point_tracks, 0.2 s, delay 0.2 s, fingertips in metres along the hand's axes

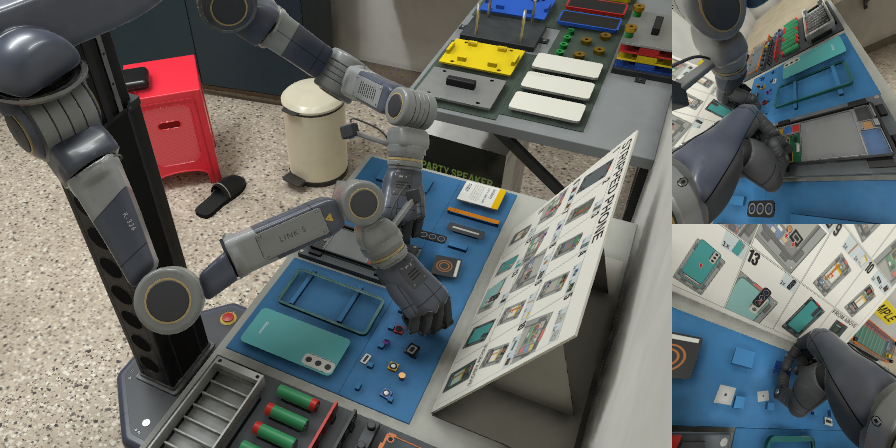R 140 161 1044, 7 75 66, 73 41 -55, 0, tips 17 36 106, 19 54 108, 7 43 71, -10 40 63, -21 39 56. L 90 34 1152, -4 78 62, 12 -62 78, 0, tips 21 -44 80, 17 -47 124, 6 -43 74, -10 -40 66, -22 -39 60. Base. Camera 834, -5 -74 -67
0: (424.3, 271.3, 0.965)
1: (417.8, 321.0, 1.049)
2: (427.9, 327.2, 1.038)
3 thumb: (0.017, 0.036, 0.106)
4 index: (0.019, 0.054, 0.108)
5 middle: (0.007, 0.043, 0.071)
6 ring: (-0.010, 0.040, 0.063)
7 little: (-0.021, 0.039, 0.056)
10: (392.7, 187.0, 1.077)
11: (386.3, 238.9, 1.160)
12: (385.6, 246.2, 1.144)
13 thumb: (0.021, -0.044, 0.080)
14 index: (0.017, -0.047, 0.124)
15 middle: (0.006, -0.043, 0.074)
16 ring: (-0.010, -0.040, 0.066)
17 little: (-0.022, -0.039, 0.060)
base: (0.000, 0.000, 0.000)

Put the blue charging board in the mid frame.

0: (423.1, 259.1, 0.954)
1: (416.4, 310.3, 1.039)
2: (426.9, 316.2, 1.028)
3 thumb: (0.018, 0.040, 0.104)
4 index: (0.020, 0.050, 0.106)
5 middle: (0.007, 0.044, 0.066)
6 ring: (-0.010, 0.041, 0.058)
7 little: (-0.021, 0.039, 0.054)
10: (393.6, 182.6, 1.075)
11: (386.9, 233.8, 1.160)
12: (386.2, 241.2, 1.144)
14 index: (0.016, -0.053, 0.126)
